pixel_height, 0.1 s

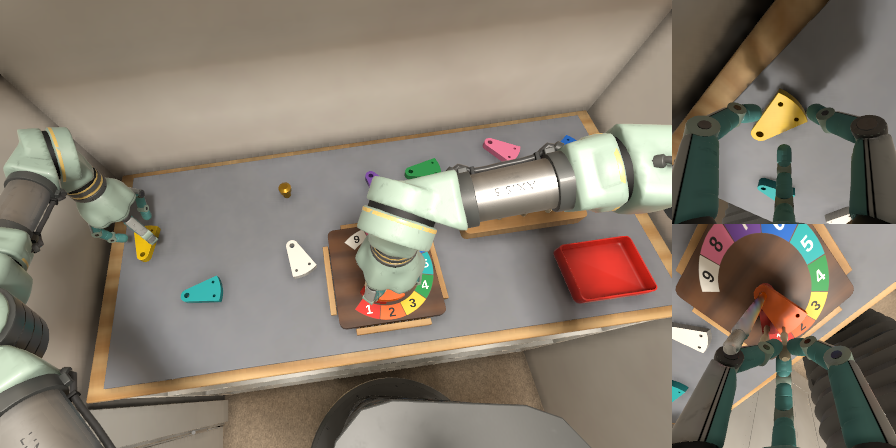R 51 564 161, 0 100 -3, 38 -3 -92, 7, tips 0 -10 146, 10 6 146, -10 6 146. L -442 635 301, 1 100 -6, 9 6 99, 55, tips 0 36 146, 30 -18 146, -30 -17 146. Base. Camera 683, -5 90 43, 100 5 0

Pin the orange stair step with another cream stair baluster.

R384283111500500500493t500512493i486491490m516491490 L140231041500500500501t500500500i499500500m500501500 B500500500
